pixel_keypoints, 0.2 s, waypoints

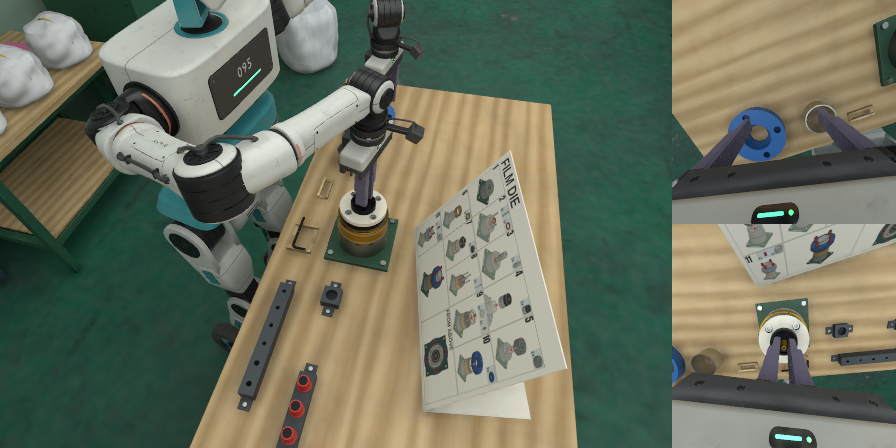R 60 -58 883, 2 61 79, -49 70 -52, 14. L 119 -301 1111, 3 61 79, -47 71 -53, 124. Base. Camera 824, -3 -61 -79

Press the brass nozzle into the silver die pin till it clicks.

R529405516529461510524471519 L546269500 B500500500
